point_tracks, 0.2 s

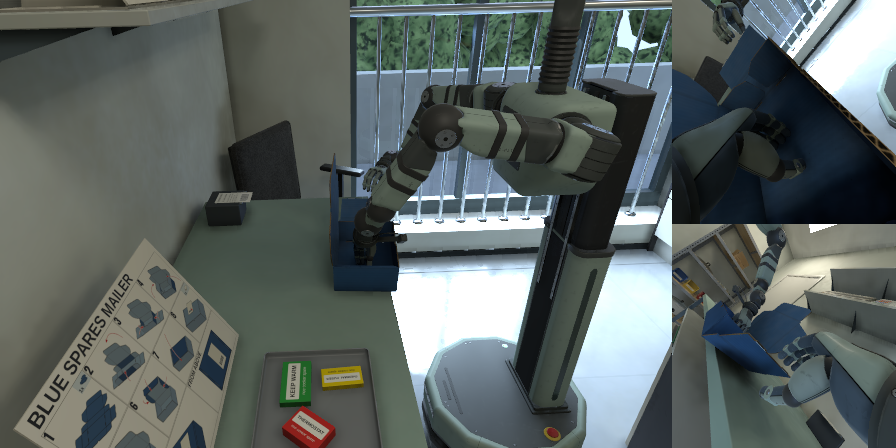R 124 -104 1453, -33 91 -26, -32 -36 -88, 44, tips 12 11 105, 18 67 105, 4 68 105, -11 68 102. L 85 112 1198, 2 91 42, 9 42 -90, 35, tips 12 -16 104, 18 -65 105, 4 -63 105, -10 -63 102. Base. Camera 693, -2 -88 -48
0: (383.2, 160.0, 1.484)
1: (374.7, 195.6, 1.481)
2: (370.1, 187.5, 1.425)
3: (0.012, 0.011, 0.105)
4: (0.018, 0.067, 0.105)
5: (0.004, 0.068, 0.105)
6: (-0.011, 0.068, 0.102)
10: (366.5, 224.2, 1.148)
11: (367.9, 269.1, 1.173)
12: (364.7, 259.0, 1.223)
13: (0.012, -0.016, 0.104)
14: (0.018, -0.065, 0.105)
15: (0.004, -0.063, 0.105)
16: (-0.010, -0.063, 0.102)
base: (0.000, 0.000, 0.000)

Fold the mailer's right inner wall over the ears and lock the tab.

0: (382.7, 166.6, 1.488)
1: (374.4, 202.4, 1.488)
2: (369.4, 194.2, 1.428)
3: (0.013, 0.010, 0.105)
4: (0.018, 0.070, 0.105)
5: (0.004, 0.070, 0.105)
6: (-0.011, 0.070, 0.102)
10: (366.7, 227.6, 1.152)
11: (368.6, 272.9, 1.173)
12: (365.1, 262.4, 1.227)
13: (0.013, -0.016, 0.104)
14: (0.017, -0.072, 0.105)
15: (0.004, -0.063, 0.106)
16: (-0.011, -0.063, 0.102)
